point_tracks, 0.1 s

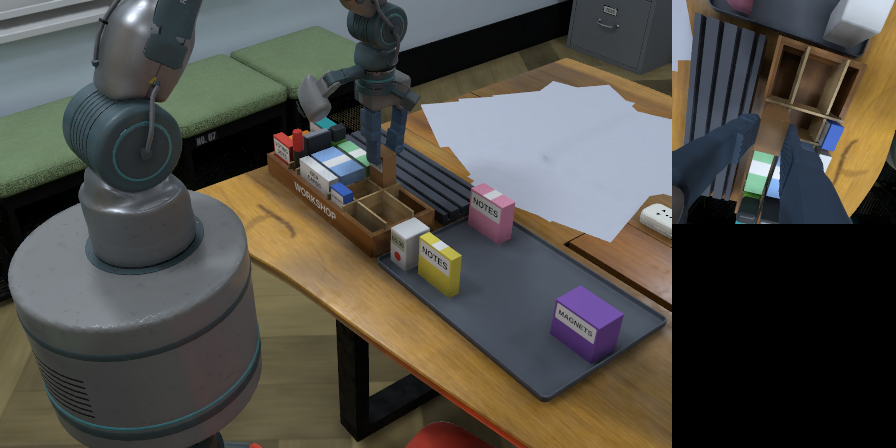R 73 -126 1344, 2 81 58, -83 34 -44, 30. Base. Camera 1556, -3 -81 -58
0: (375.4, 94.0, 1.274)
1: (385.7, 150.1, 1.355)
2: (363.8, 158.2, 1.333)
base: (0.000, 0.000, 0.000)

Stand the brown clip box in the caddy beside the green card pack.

0: (375.2, 96.8, 1.277)
1: (384.8, 152.9, 1.357)
2: (364.4, 160.5, 1.336)
